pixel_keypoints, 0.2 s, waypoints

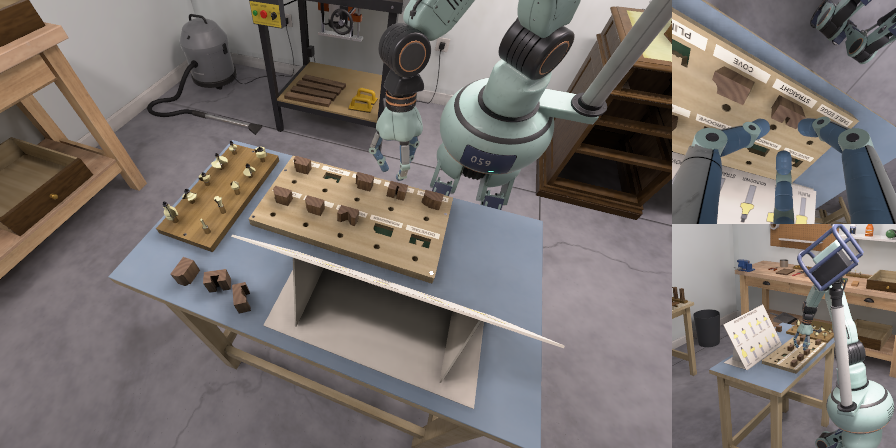R 140 -129 758, 8 71 70, 93 20 -31, 36, tips 0 -26 147, 23 13 146, -23 13 147. Base. Camera 612, -1 -61 -79

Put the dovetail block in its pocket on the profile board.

R564327469547399474575406471i500500500m500500500 B500500500
